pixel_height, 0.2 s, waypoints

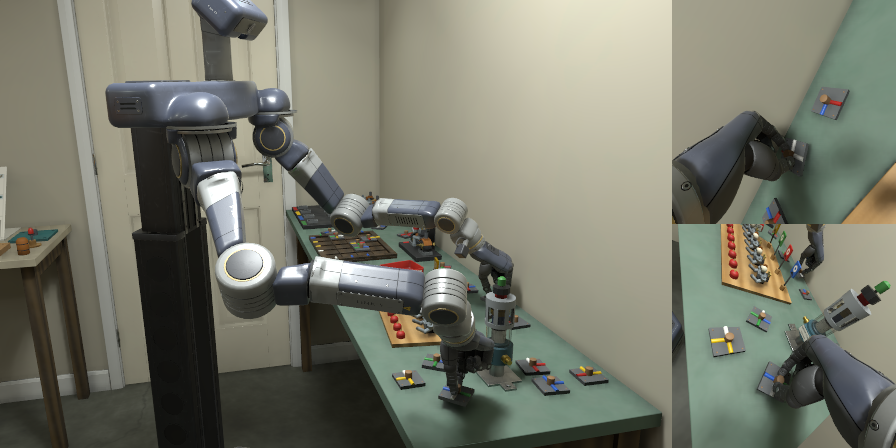R 205 525 870, -1 100 0, 54 0 84, 3, tips 15 32 124, 16 57 125, 6 43 72, -10 40 63, -21 39 57. L 391 526 1295, 6 97 24, -98 0 22, 1, tips 15 -36 125, 16 -60 125, 7 -44 71, -9 -40 63, -21 -39 56. Base. Camera 566, -1 25 97, 100 2 0

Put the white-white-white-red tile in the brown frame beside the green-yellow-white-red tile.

R456376053500500500498t501509498i501492498m500500497r500500497l501500497 L494286053500500500499t500492497i501509497m500500497r500500498l500500498 B500500500
